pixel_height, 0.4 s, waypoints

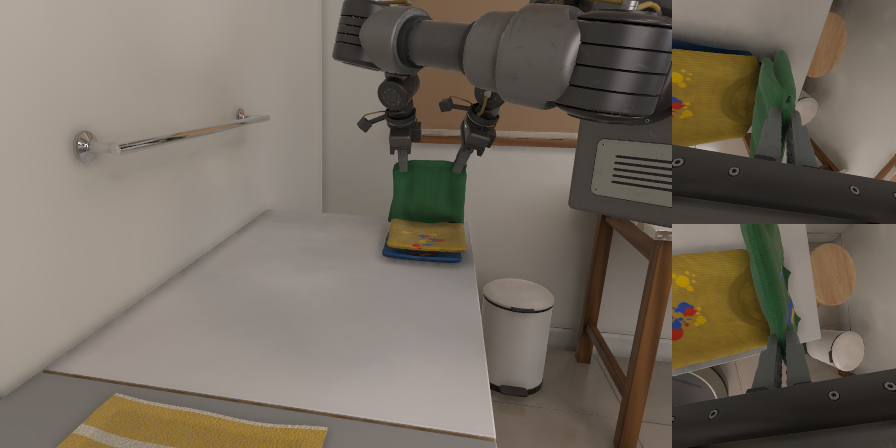R 293 203 1171, -23 87 43, 16 -40 90, 7. L 166 204 1193, 15 87 46, 16 -48 86, 7. Camera 384, 0 29 96, 100 -1 0

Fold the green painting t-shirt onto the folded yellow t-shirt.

R457174165500500500498 L402172166499500500497
